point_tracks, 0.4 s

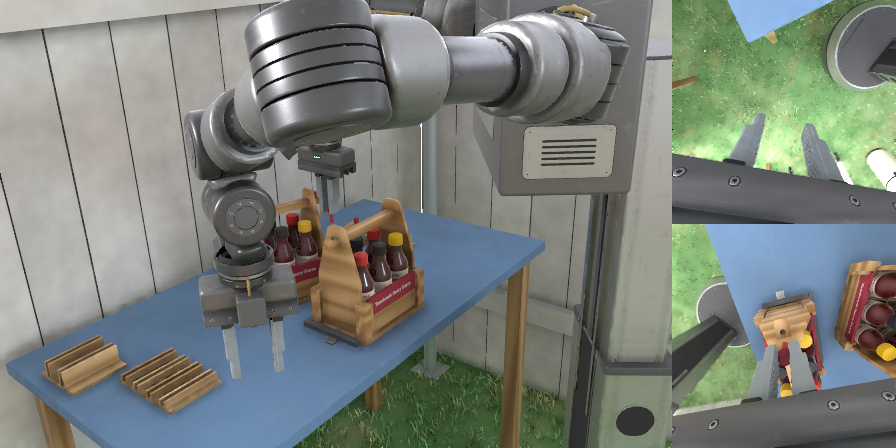R -13 -35 1290, 6 93 37, -75 -20 63, 13. L -99 174 819, 6 93 37, 97 -13 18, 42. Base. Camera 741, -5 -93 -37
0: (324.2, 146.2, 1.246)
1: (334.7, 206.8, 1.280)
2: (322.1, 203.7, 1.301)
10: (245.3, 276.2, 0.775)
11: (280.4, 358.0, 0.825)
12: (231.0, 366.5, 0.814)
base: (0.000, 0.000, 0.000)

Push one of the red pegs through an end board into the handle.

0: (324.9, 154.8, 1.249)
1: (332.5, 214.4, 1.288)
2: (324.8, 212.3, 1.301)
10: (245.4, 275.8, 0.775)
11: (280.5, 357.6, 0.825)
12: (231.1, 366.1, 0.814)
